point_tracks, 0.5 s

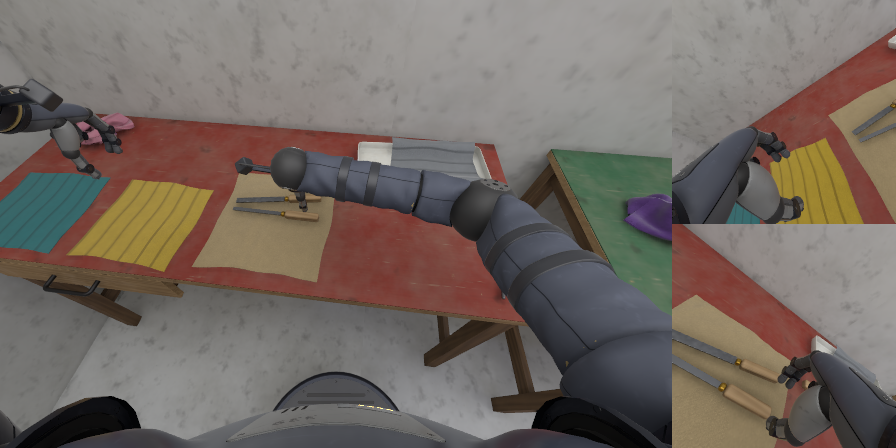R -72 -66 681, 0 58 81, 18 -80 57, 46, tips 15 17 125, 23 77 125, 6 77 126, -10 41 66, -22 39 59. L -438 -123 510, 0 58 81, 2 81 -58, 54, tips 15 -11 124, 24 -79 125, 6 -82 125, -10 -40 66, -21 -39 60. Base. Head 0 54. Camera 1407, 0 -58 -81
0: (301.9, 160.0, 0.583)
1: (303.3, 206.7, 0.662)
2: (309.5, 187.3, 0.699)
3: (0.015, 0.017, 0.125)
4: (0.023, 0.077, 0.125)
5: (0.006, 0.077, 0.126)
6: (-0.010, 0.041, 0.066)
7: (-0.022, 0.039, 0.059)
10: (47.3, 96.2, 0.413)
11: (92.5, 171.4, 0.488)
12: (111.5, 145.0, 0.532)
13: (0.015, -0.011, 0.124)
14: (0.024, -0.079, 0.125)
15: (0.006, -0.082, 0.125)
16: (-0.010, -0.040, 0.066)
17: (-0.021, -0.039, 0.060)
base: (0.000, 0.000, 0.000)
head: (0.001, 0.948)

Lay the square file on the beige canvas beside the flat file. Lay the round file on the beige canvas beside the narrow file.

0: (353.4, 159.3, 0.559)
1: (345.3, 207.2, 0.639)
2: (355.8, 188.6, 0.674)
3: (0.015, 0.016, 0.125)
6: (-0.010, 0.041, 0.065)
7: (-0.021, 0.040, 0.059)
10: (124.9, 103.3, 0.457)
11: (156.4, 168.5, 0.537)
12: (167.1, 149.3, 0.572)
13: (0.015, -0.019, 0.124)
14: (0.024, -0.074, 0.125)
15: (0.006, -0.075, 0.125)
16: (-0.010, -0.040, 0.065)
17: (-0.021, -0.039, 0.059)
base: (0.000, 0.000, 0.001)
head: (-0.001, 0.948)
